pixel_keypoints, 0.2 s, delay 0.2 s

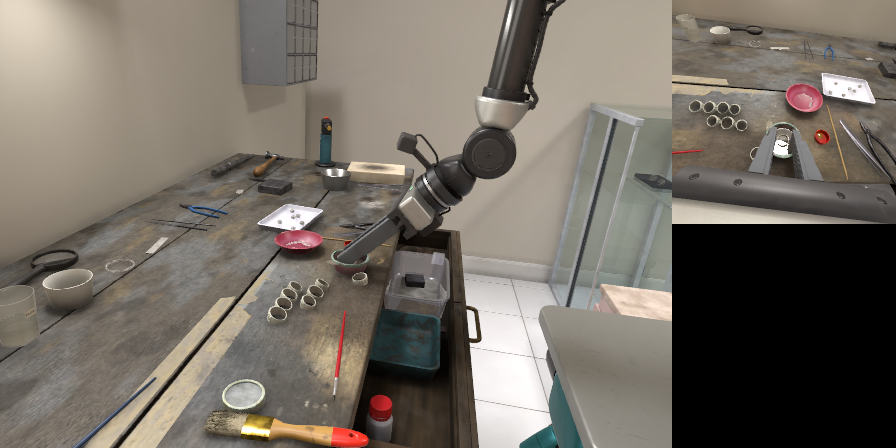R 24 50 755, -70 56 45, 31 -33 89, 27. Camera 345, 4 -93 -36

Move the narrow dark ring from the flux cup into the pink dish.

R568483501510550508516538494
